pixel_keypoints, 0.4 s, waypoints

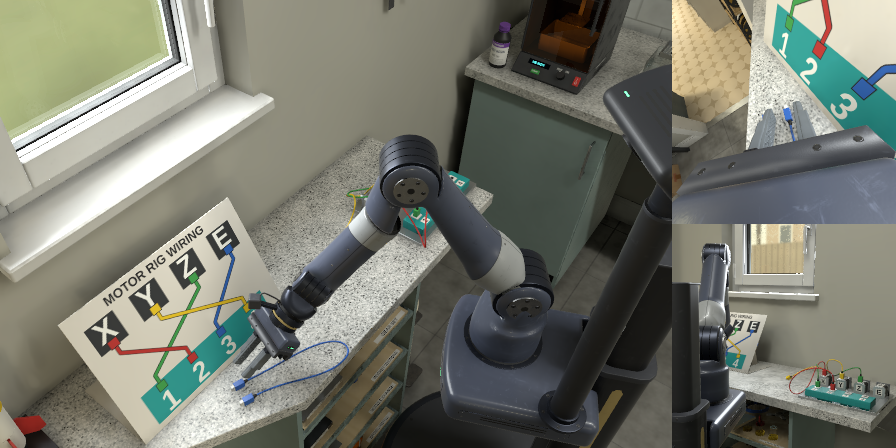R -186 287 1292, -64 75 18, -53 -60 60, 28. Base. Camera 1180, 0 -71 -71

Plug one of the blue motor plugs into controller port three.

R442669522411743522402717521
